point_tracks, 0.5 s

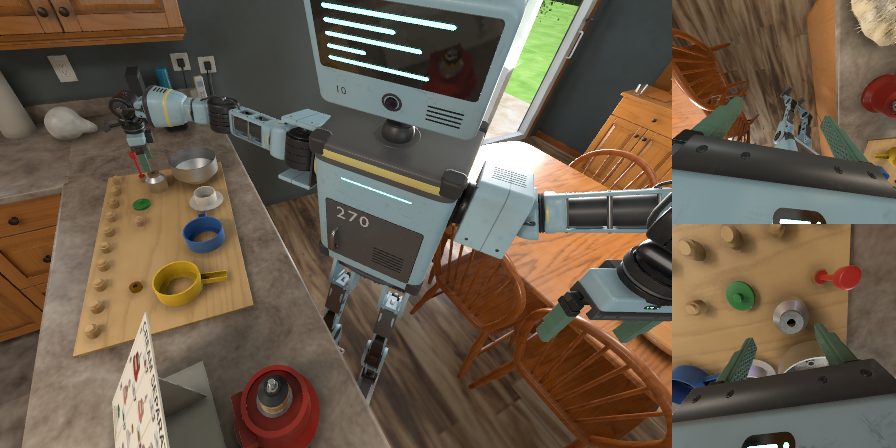R -677 -224 1128, -7 73 68, -37 -65 67, 82. L 365 159 460, -6 72 69, -100 -3 -5, 110. Base. Camera 797, 6 -72 -69
0: (134.4, 129.5, 1.046)
1: (146.2, 168.3, 1.094)
2: (147.1, 153.6, 1.162)
10: (645.0, 282.7, 0.377)
11: (541.7, 330.7, 0.456)
12: (626.7, 332.0, 0.463)
base: (0.000, 0.000, 0.000)

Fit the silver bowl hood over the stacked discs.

0: (136.6, 134.3, 1.069)
1: (147.8, 172.1, 1.117)
2: (148.8, 157.3, 1.184)
10: (645.0, 282.7, 0.377)
11: (541.8, 330.7, 0.456)
12: (626.8, 332.1, 0.463)
